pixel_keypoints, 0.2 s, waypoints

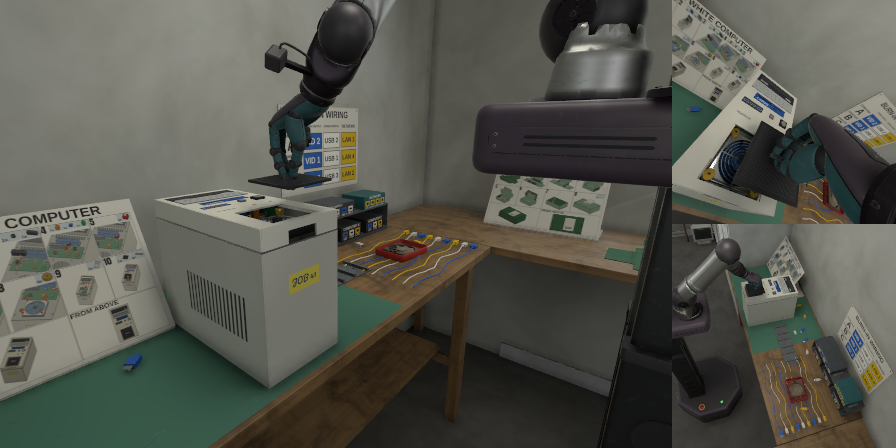R -82 -94 640, -2 95 33, -71 -24 66, 0, tips 15 38 124, 24 53 125, 6 54 125, -10 43 56, -22 42 51. Base. Camera 422, 0 -97 -26

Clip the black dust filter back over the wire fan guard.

R435335465440445470435443465t504523490i496488494m499489494r500500500l500500500 B500500500
